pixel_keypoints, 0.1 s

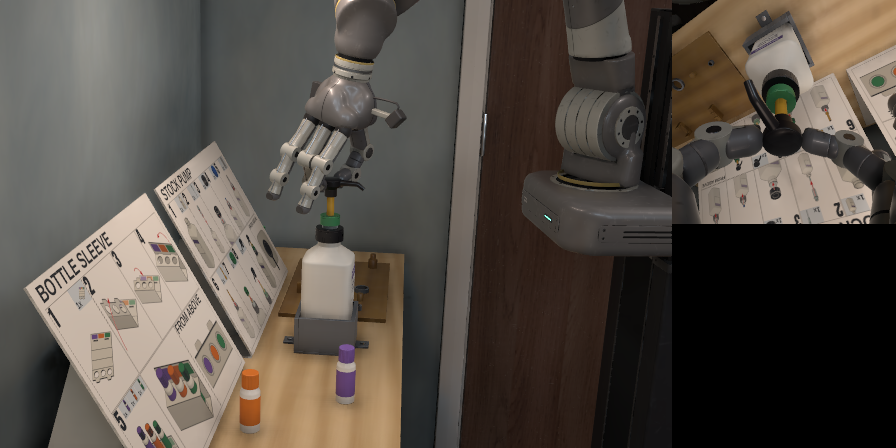R -11 -58 1381, -19 92 33, -60 16 -79, 29, tips 0 -29 157, 30 96 176, 0 24 161, -30 95 176. Camera 575, 3 -96 -27

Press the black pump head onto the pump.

R510303495507411500482417491t500490500i500513493m500511499r500515492
